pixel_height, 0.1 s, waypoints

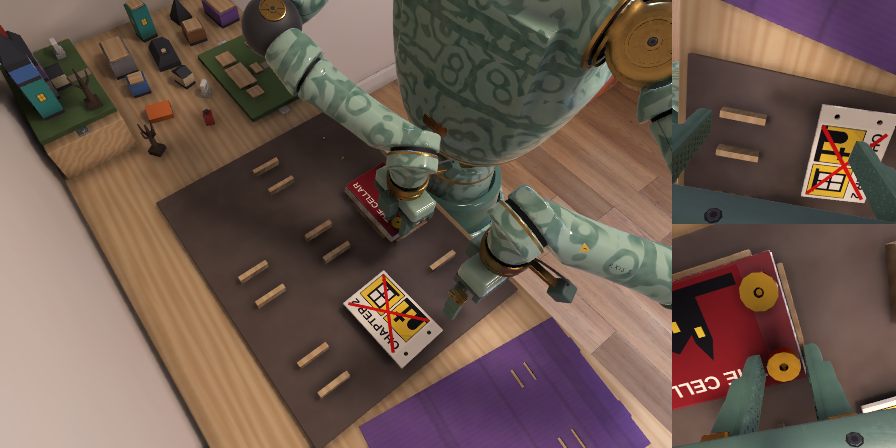R 116 770 456, 0 100 0, 55 0 -84, 32. L 222 687 283, -1 100 0, -81 0 -58, 110. Base. Camera 823, 0 86 51, 100 0 0

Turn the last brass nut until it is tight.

R397221054500442500500 L478289136501500500500 B500500500
